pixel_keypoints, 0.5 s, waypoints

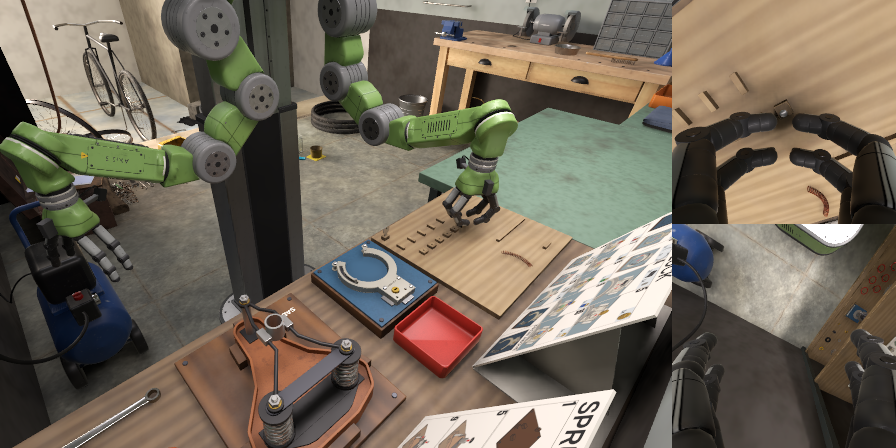R -507 81 774, -1 81 58, 96 17 -22, 126, tips 18 -74 147, 18 74 147, -18 74 147, -18 -74 147. L 325 -6 926, -2 82 58, 97 -12 19, 13, tips 19 14 131, 18 -14 131, -18 -14 130, -18 14 130. Base. Camera 1365, 1 -82 -58

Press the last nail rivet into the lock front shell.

R233485500 L639434502635496503621499501t500500500i500499500m500499500r500501500 B500500500
